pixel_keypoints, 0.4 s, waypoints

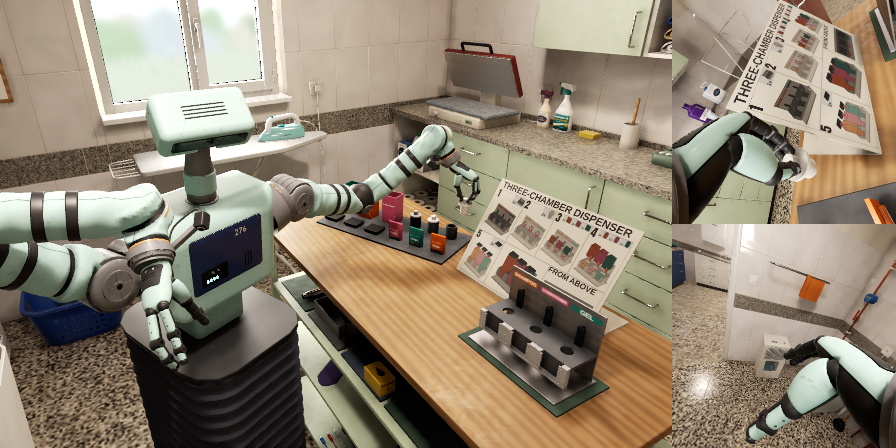R -199 158 665, 48 84 26, -6 33 -94, 81, tips 13 -10 103, 18 89 104, 3 90 105. L 388 -77 1446, 4 90 44, -94 -12 32, 8, tips 12 -30 104, 18 -50 105, 3 -51 105. Base. Camera 760, -3 -90 -43

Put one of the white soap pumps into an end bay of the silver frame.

R306563500368640500343700500 L642412422634472423642473424t502485495i499509496m500505498 B500500500
